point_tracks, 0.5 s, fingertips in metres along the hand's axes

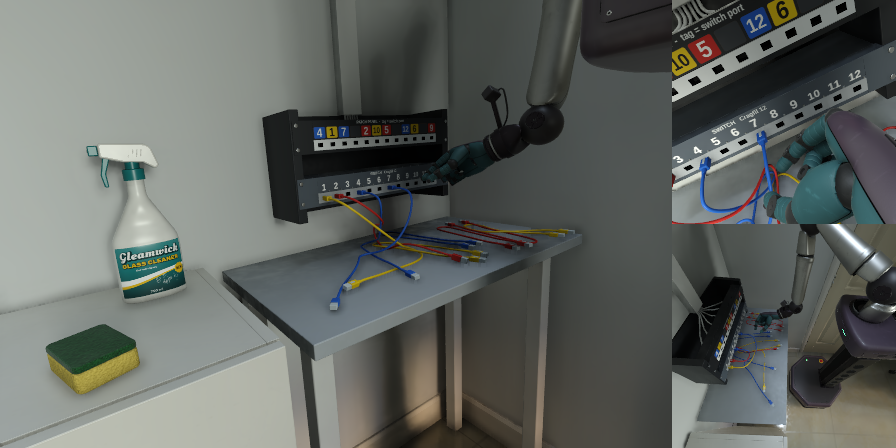R 212 -107 810, -82 57 8, -4 -20 98, 11, tips 15 28 124, 15 65 126, 7 43 74, -10 40 66, -21 39 59. Base. Camera 1031, -8 -98 -20
0: (472.8, 144.9, 0.800)
1: (430.3, 176.5, 0.795)
2: (426.2, 175.6, 0.825)
3 thumb: (0.015, 0.028, 0.124)
4 index: (0.015, 0.065, 0.126)
5 middle: (0.007, 0.043, 0.074)
6 ring: (-0.010, 0.040, 0.066)
7 little: (-0.021, 0.039, 0.059)
base: (0.000, 0.000, 0.000)

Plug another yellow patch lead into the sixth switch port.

0: (463.2, 157.4, 0.862)
1: (451.6, 188.4, 0.790)
2: (438.4, 188.2, 0.810)
4 index: (0.015, 0.066, 0.126)
5 middle: (0.007, 0.043, 0.073)
7 little: (-0.022, 0.039, 0.060)
